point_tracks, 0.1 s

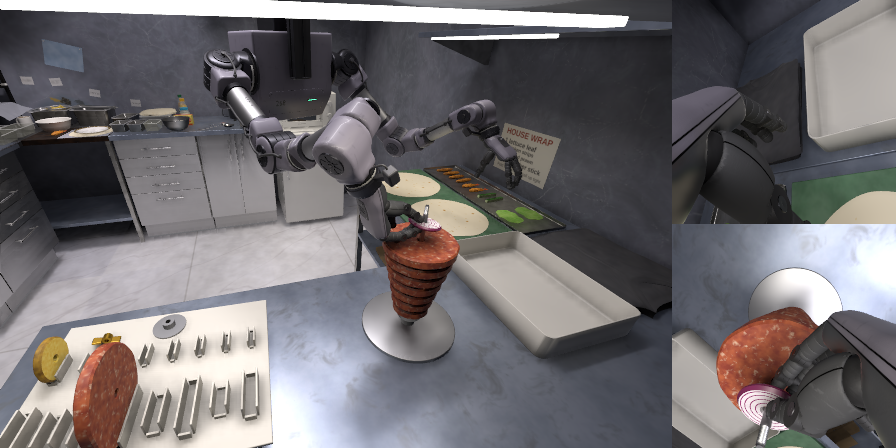R 155 -1 607, 87 8 49, -27 90 34, 3, tips 15 38 125, 21 56 126, 5 56 125, -12 43 55, -28 40 50. L 522 -146 1034, -1 87 50, -63 -39 67, 96, tips 15 12 123, 26 -105 124, 5 -106 125, -16 -106 122, -40 -102 103. Base. Camera 590, 1 -87 -50
0: (364.1, 217.0, 0.548)
1: (417.1, 217.0, 0.603)
2: (412.9, 227.6, 0.611)
3: (0.015, 0.038, 0.125)
4: (0.021, 0.056, 0.126)
5: (0.005, 0.056, 0.125)
6: (-0.012, 0.043, 0.055)
7: (-0.028, 0.040, 0.050)
10: (502.9, 142.6, 0.975)
11: (476.6, 173.7, 1.073)
12: (510.6, 184.1, 0.995)
13: (0.015, 0.012, 0.123)
14: (0.026, -0.105, 0.124)
15: (0.005, -0.106, 0.125)
16: (-0.016, -0.106, 0.122)
17: (-0.040, -0.102, 0.103)
base: (0.000, 0.000, 0.000)

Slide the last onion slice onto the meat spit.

0: (369.0, 218.5, 0.539)
1: (417.2, 220.3, 0.605)
2: (413.2, 229.6, 0.611)
3: (0.016, 0.043, 0.124)
4: (0.021, 0.054, 0.125)
5: (0.005, 0.055, 0.124)
10: (502.9, 142.6, 0.975)
11: (476.5, 173.7, 1.073)
12: (510.5, 184.1, 0.995)
